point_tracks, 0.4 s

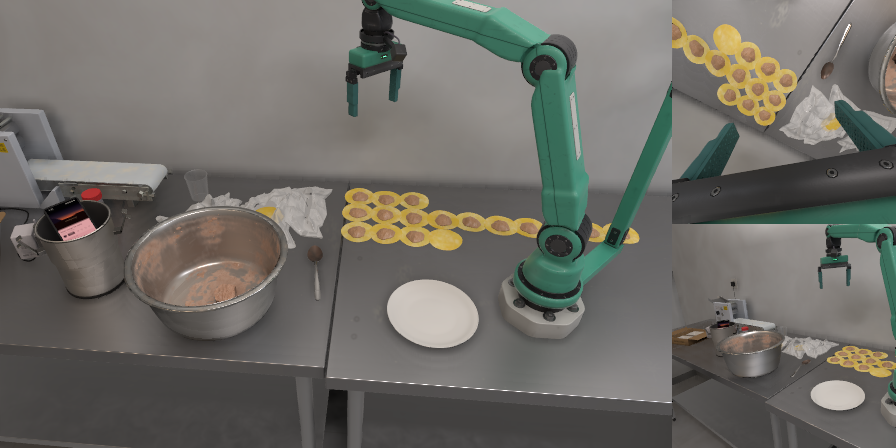R 83 -265 1057, 1 79 61, -77 39 -51, 110. Camera 822, -1 -79 -61
0: (375.2, 45.8, 0.984)
1: (393.8, 94.0, 1.090)
2: (350.4, 109.9, 1.024)

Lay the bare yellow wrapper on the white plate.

0: (381.2, 53.7, 0.994)
1: (396.6, 101.5, 1.096)
2: (359.2, 115.9, 1.038)
